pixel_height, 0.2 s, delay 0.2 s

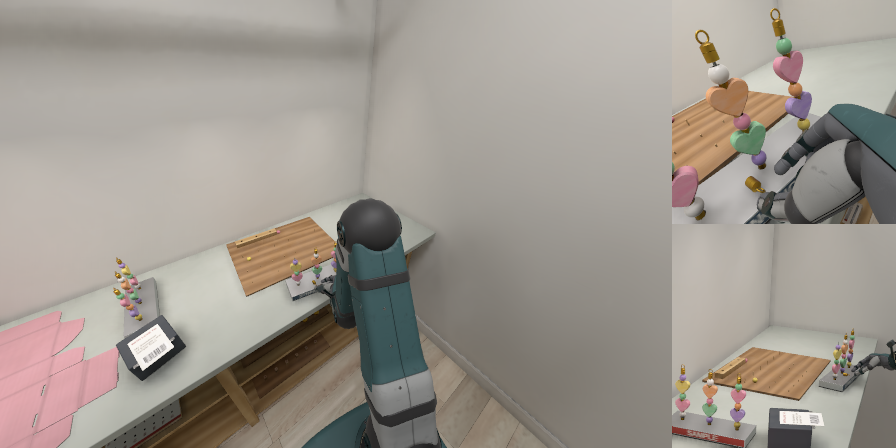R -56 666 559, -70 56 45, 55 3 83, 12, tips 15 28 124, 15 66 126, 6 43 75. Base. Camera 717, 0 57 82, 100 0 0

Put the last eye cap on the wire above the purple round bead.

R316283039500497500501t501501500i500500500m500500500 B500500500
